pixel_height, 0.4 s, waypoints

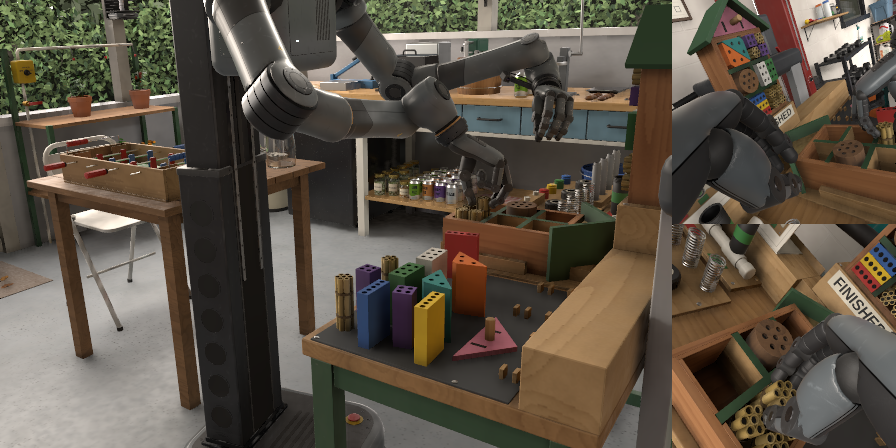R 277 326 1192, 2 100 1, 97 -2 -23, 22, tips 16 26 124, 25 64 125, 6 64 125, -13 41 62. L 439 230 1365, -27 85 -46, -19 42 89, 10, tips 17 -34 123, 25 -60 124, 6 -60 125, -14 -60 121. Base. Camera 441, -1 29 96, 100 3 0

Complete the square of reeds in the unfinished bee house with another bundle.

R483198115500499500505t500497500i500503500m500503500r500500501 L541132210500500500499t500500500i500500501m500499500r500499500 B500500500
